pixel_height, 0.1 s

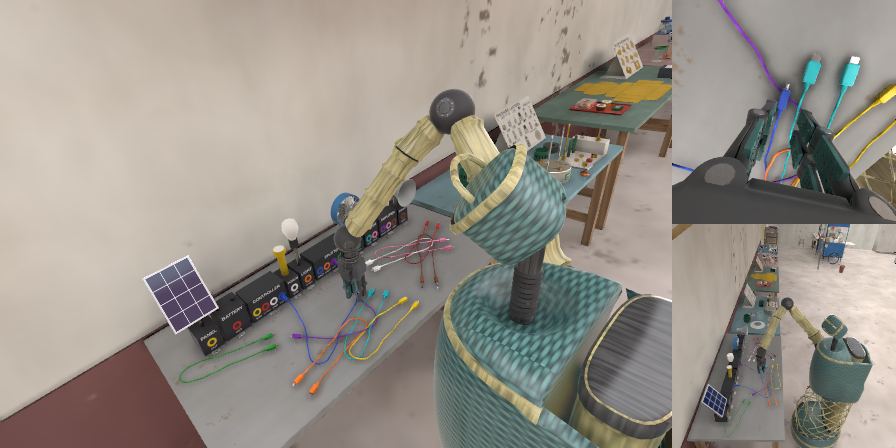R -59 913 1012, 1 100 1, 86 0 -51, 30. Base. Camera 976, -7 52 85, 99 14 0

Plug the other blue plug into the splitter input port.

R355291066500500500500
